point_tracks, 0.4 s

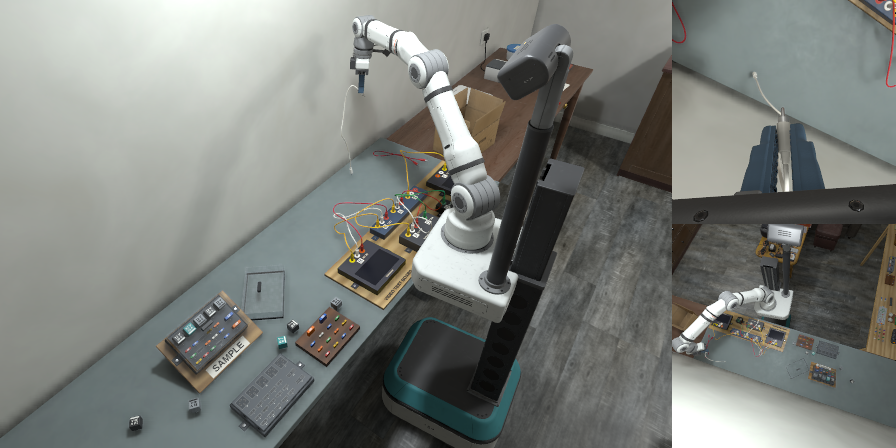R 95 -508 1771, -2 79 61, -7 61 -79, 9. Base. Camera 1279, -4 -73 -68
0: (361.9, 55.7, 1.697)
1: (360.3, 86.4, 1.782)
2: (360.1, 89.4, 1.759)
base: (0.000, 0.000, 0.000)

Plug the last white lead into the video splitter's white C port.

0: (371.3, 77.7, 1.722)
1: (364.9, 107.0, 1.803)
2: (365.0, 109.2, 1.787)
